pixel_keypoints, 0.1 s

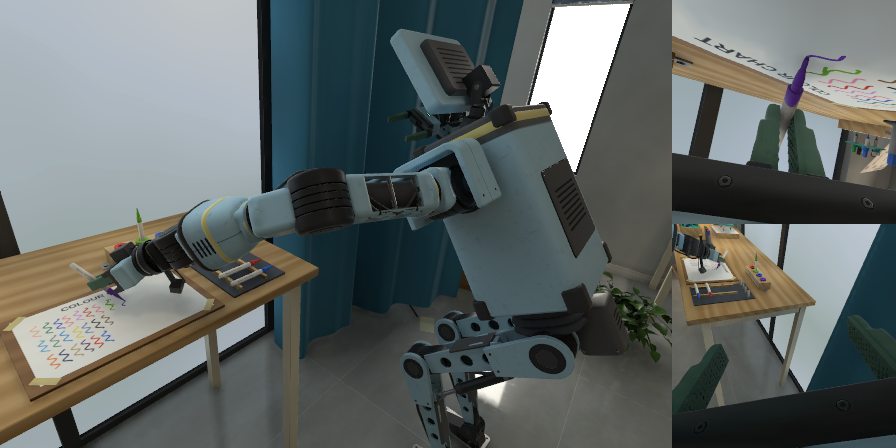R 214 -320 1208, -93 30 -23, -38 -69 62, 110. L -488 119 742, -90 37 22, -6 40 -92, 9. Base. Camera 472, 6 -92 -40

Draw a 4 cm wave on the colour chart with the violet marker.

R593344500 L305557499257591504263583493 B500500500
